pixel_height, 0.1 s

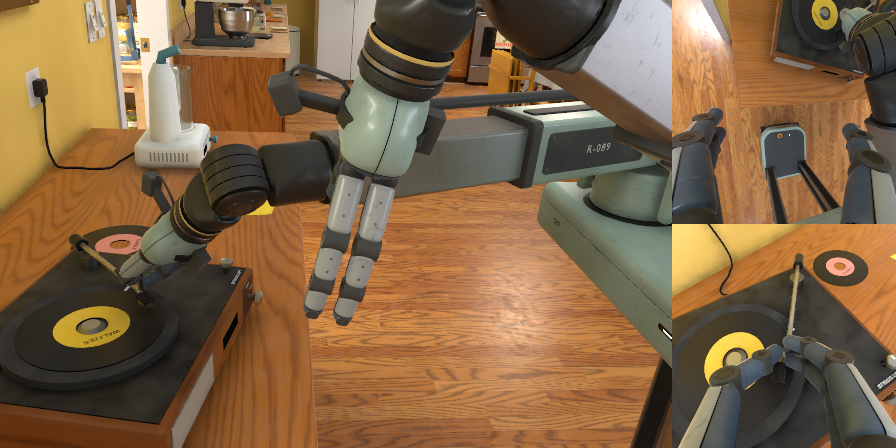R -235 395 681, -58 71 41, 58 0 82, 0, tips 0 -10 146, 12 7 147, -12 8 146. L 10 217 446, -24 94 24, 2 -24 97, 126, tips 0 75 145, 12 -74 147, -12 -74 147. Camera 532, 2 42 91, 100 -5 0

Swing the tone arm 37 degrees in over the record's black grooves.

R140273137500500500507t500496500i500505500m500505501 L334237315
